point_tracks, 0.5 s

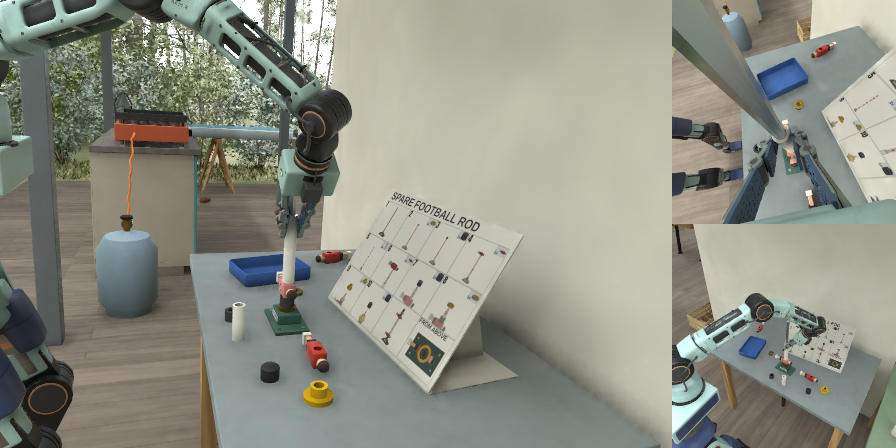R -88 6 1002, -25 63 74, 94 -1 33, 23. Base. Camera 453, 7 -97 -23
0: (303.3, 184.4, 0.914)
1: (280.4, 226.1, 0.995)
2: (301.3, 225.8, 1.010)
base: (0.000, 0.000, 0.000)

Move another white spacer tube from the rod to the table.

0: (305.3, 146.7, 0.898)
1: (284.6, 192.1, 0.981)
2: (300.5, 192.2, 0.992)
